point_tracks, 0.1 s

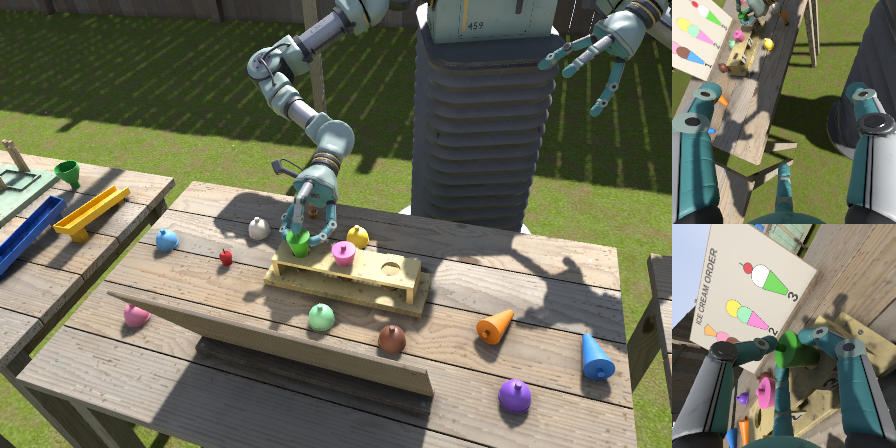R -71 17 935, -30 83 -48, 17 54 82, 33, tips 0 -17 145, 26 12 147, -26 12 147. L 462 -281 964, -66 67 34, -31 -65 69, 142, tips 0 82 147, 71 -41 147, -71 -41 147. Base. Camera 732, -8 -75 -66
0: (317.6, 182.7, 0.992)
1: (294.7, 224.7, 0.913)
2: (301.2, 239.2, 0.957)
3: (0.000, -0.017, 0.145)
4: (0.026, 0.012, 0.147)
5: (-0.026, 0.012, 0.147)
10: (620.9, 31.8, 0.923)
11: (544.0, 63.3, 1.020)
12: (596.9, 100.4, 0.908)
13: (0.000, 0.082, 0.147)
14: (0.071, -0.041, 0.147)
15: (-0.071, -0.041, 0.147)
base: (0.000, 0.000, 0.000)

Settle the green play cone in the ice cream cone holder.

0: (318.4, 182.3, 0.994)
1: (296.1, 225.3, 0.919)
2: (300.6, 236.2, 0.950)
3: (0.000, -0.013, 0.143)
4: (0.012, 0.007, 0.142)
5: (-0.012, 0.007, 0.142)
10: (620.9, 31.9, 0.923)
11: (544.0, 63.4, 1.020)
12: (596.9, 100.5, 0.908)
